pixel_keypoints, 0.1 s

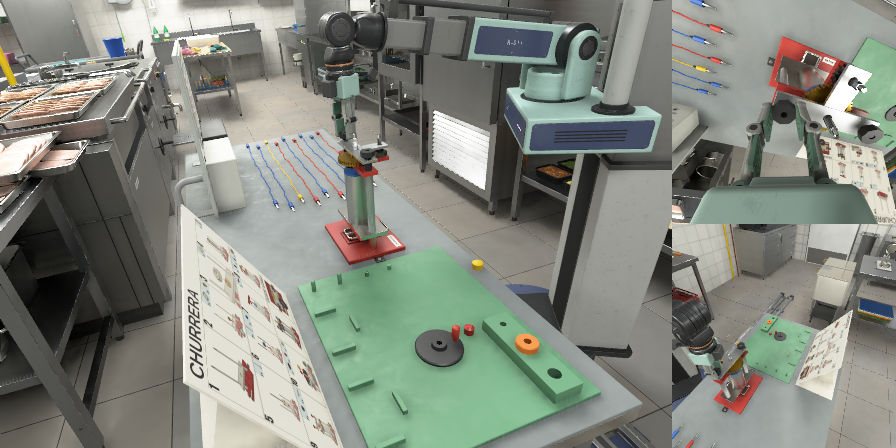R 23 -228 1009, 10 87 49, 63 32 -70, 29. Base. Camera 568, -9 -87 -49

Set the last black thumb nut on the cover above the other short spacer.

R504286500506360491511362510
